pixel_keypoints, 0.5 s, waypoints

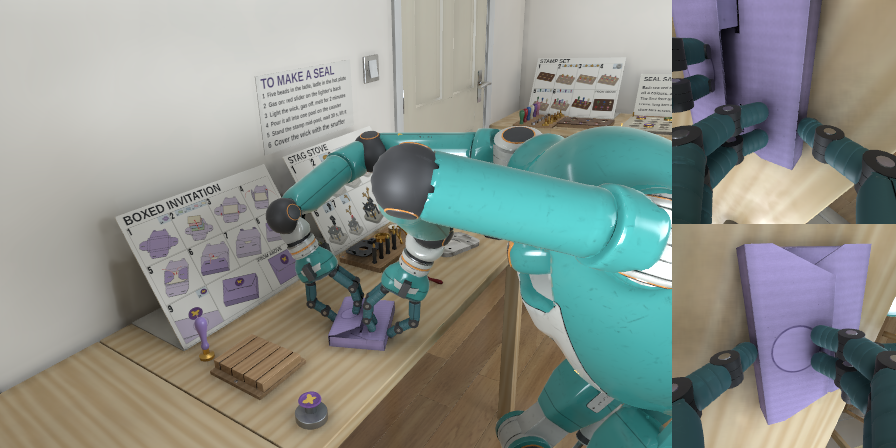R 16 179 1081, 51 83 21, 83 -41 -39, 40, tips 0 -29 145, 12 28 146, -12 28 146. L 94 203 1027, -34 84 43, 91 40 -6, 22, tips 0 19 145, 12 -20 146, -12 -20 146. Base. Camera 607, -7 -93 -37

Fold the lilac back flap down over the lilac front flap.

R477560503496637501517624504t500502500i500500500m500499500 L569584502552660502539652502t500496499i500505499m500504500 B500500500
